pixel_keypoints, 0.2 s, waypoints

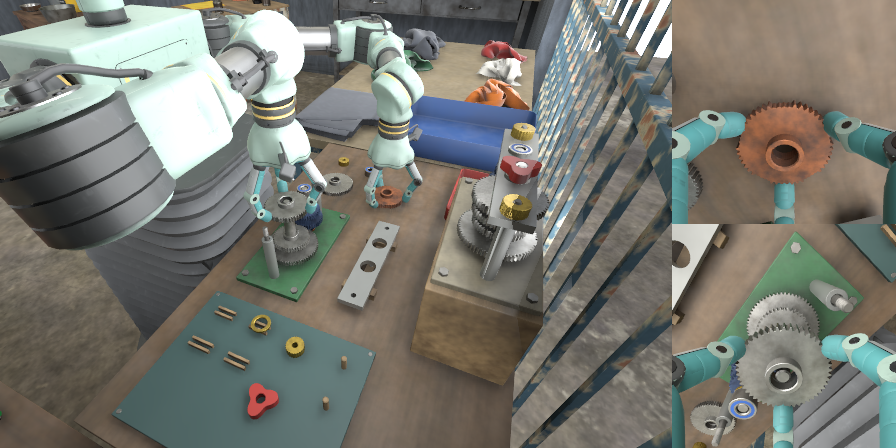R -85 -37 598, 1 75 66, -97 -16 20, 68, tips 0 -42 146, 36 20 146, -37 21 146. L 115 -68 798, 1 75 66, 97 16 -20, 68, tips 0 42 146, 36 -21 146, -37 -21 146. Base. Camera 494, -2 -75 -66

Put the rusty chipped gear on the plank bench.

R442383520470481520431471515t499521494i476486492m528483489 L553384501565458503533451499t500479495i475514491m526517491 B500500500
